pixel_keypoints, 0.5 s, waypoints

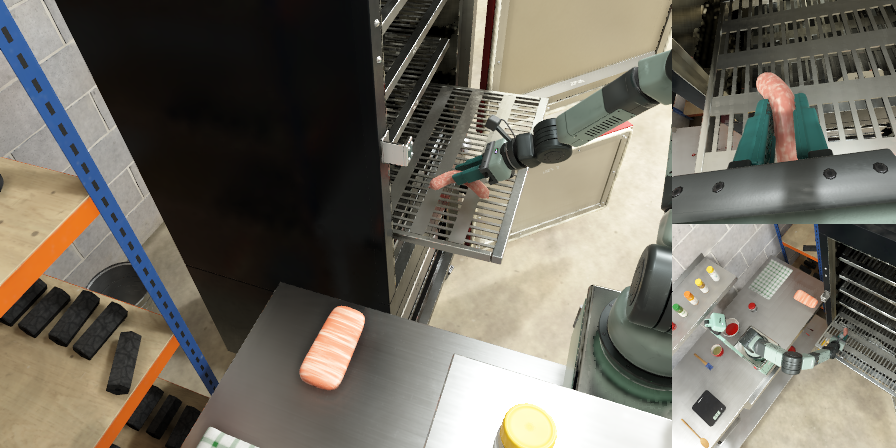R 293 -117 1282, -69 24 68, 35 -71 61, 22. Camera 1943, -11 -68 -72

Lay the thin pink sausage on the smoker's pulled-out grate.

R671375552628396564635385557
